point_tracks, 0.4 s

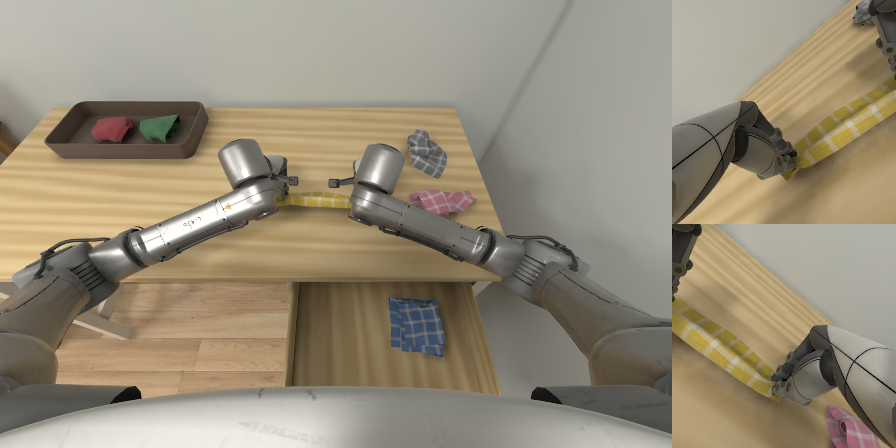R 64 -76 748, 1 56 83, -2 -83 56, 0, tips 16 39 135, 25 53 135, 7 57 136, -11 52 131. L -143 -84 751, 0 56 83, -8 82 -56, 0, tips 17 -40 136, 26 -52 135, 7 -55 135, -12 -51 131. Base. Head 0 56. Camera 1458, 0 -56 -83
0: (362.8, 160.1, 0.649)
1: (359.6, 197.0, 0.743)
2: (359.1, 191.1, 0.754)
3: (0.016, 0.039, 0.135)
4: (0.025, 0.053, 0.135)
5: (0.007, 0.057, 0.136)
6: (-0.011, 0.052, 0.131)
10: (272.7, 157.1, 0.652)
11: (280.1, 194.3, 0.745)
12: (281.6, 188.5, 0.757)
13: (0.017, -0.040, 0.136)
14: (0.026, -0.052, 0.135)
15: (0.007, -0.055, 0.135)
16: (-0.012, -0.051, 0.131)
base: (0.000, 0.000, 0.000)
head: (0.001, 0.976)

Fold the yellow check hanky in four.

0: (363.4, 157.1, 0.641)
1: (359.9, 193.5, 0.737)
2: (359.3, 187.5, 0.748)
3: (0.019, 0.058, 0.128)
4: (0.023, 0.044, 0.132)
5: (0.006, 0.051, 0.133)
6: (-0.011, 0.051, 0.131)
10: (271.6, 154.7, 0.643)
11: (279.6, 191.4, 0.739)
12: (281.0, 185.5, 0.750)
13: (0.019, -0.060, 0.129)
14: (0.023, -0.045, 0.132)
15: (0.007, -0.050, 0.133)
